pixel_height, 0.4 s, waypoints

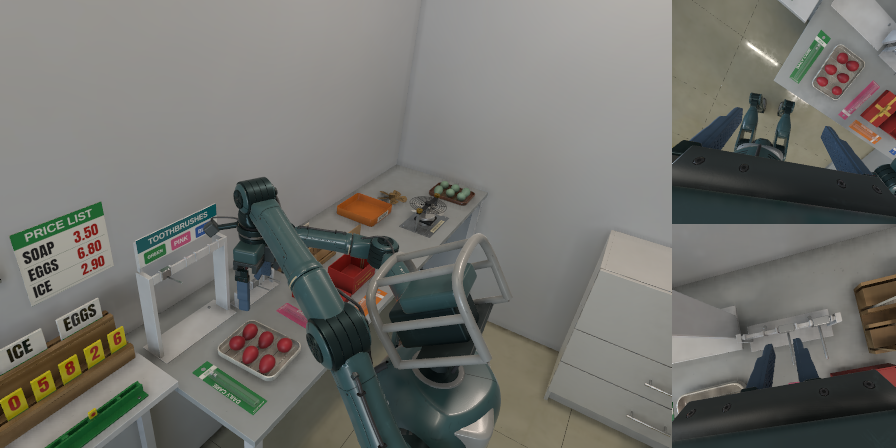R -176 931 1262, -37 90 24, 55 0 84, 26. L -119 604 772, 0 100 0, 23 0 97, 110. Base. Camera 1040, 4 50 87, 100 -8 0

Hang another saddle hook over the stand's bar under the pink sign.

R261288039500500500500 L255285437 B500500500
